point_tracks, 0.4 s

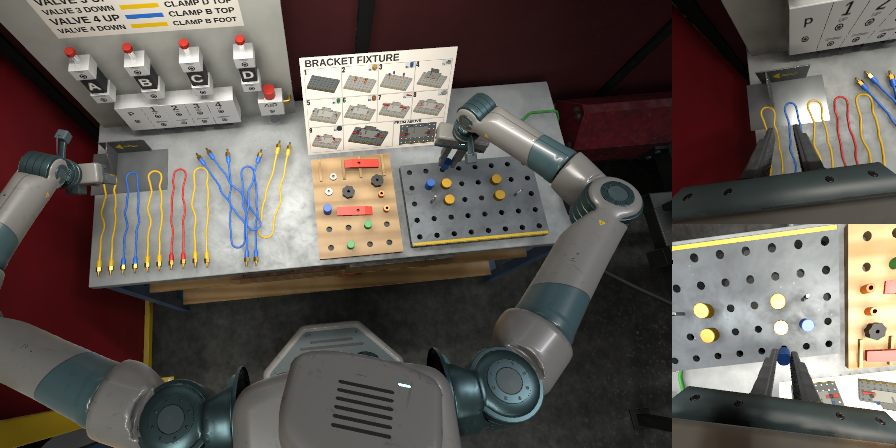R 320 -179 1242, -2 30 95, -99 -16 3, 23. L -627 -117 1168, -5 -1 100, 99 -9 4, 34. Base. Camera 1199, 2 -29 -96
0: (458.5, 140.7, 1.127)
1: (453.9, 161.9, 1.241)
2: (438.9, 159.6, 1.243)
10: (78.5, 175.6, 1.048)
11: (113.0, 179.0, 1.169)
12: (92.6, 180.7, 1.167)
base: (0.000, 0.000, 0.000)

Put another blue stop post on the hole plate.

0: (458.3, 141.3, 1.130)
1: (449.8, 161.7, 1.244)
2: (442.8, 160.6, 1.245)
10: (78.4, 175.7, 1.048)
11: (112.9, 179.0, 1.169)
12: (92.5, 180.8, 1.167)
